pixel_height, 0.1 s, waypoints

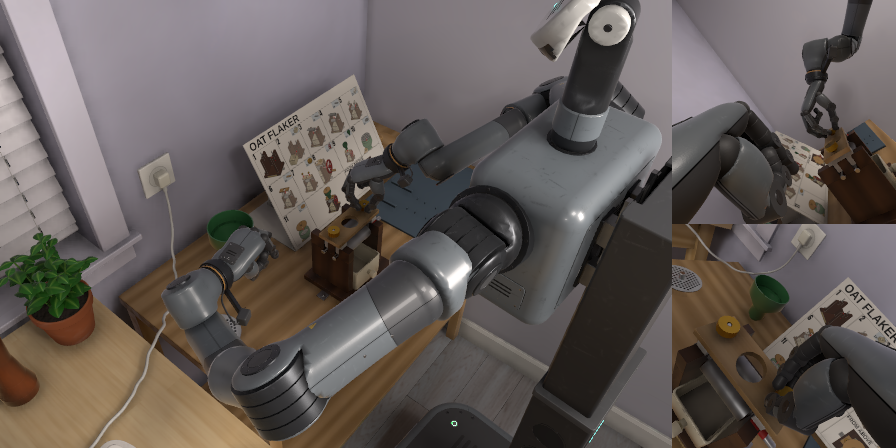R 64 898 992, -1 100 -1, -94 -1 33, 12, tips 24 36 121, 25 58 123, 6 70 125, -14 43 56. L -129 845 790, 33 74 58, -36 67 -65, 0, tips 23 -44 80, 24 -48 124, 6 -44 75, -13 -40 67. Base. Camera 1090, 0 69 72, 100 0 0

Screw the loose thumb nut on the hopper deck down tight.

R364202190501501499519t494487501i501513501m500504499r500498506 L270253245500499500500t500499500i500501500m500501500r500501499 B500500500
